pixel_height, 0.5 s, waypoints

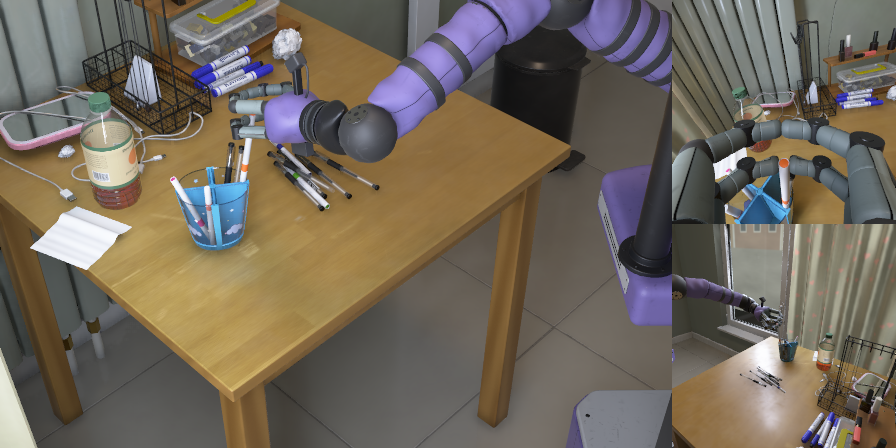R -149 821 1222, -70 26 66, 71 16 69, 0, tips 18 -8 130, 18 5 130, -18 10 130, -18 -11 130. Camera 1049, -1 65 76, 100 2 0

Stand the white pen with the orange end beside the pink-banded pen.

R246088256500500500500t500501499i500498498m500496498r500503498
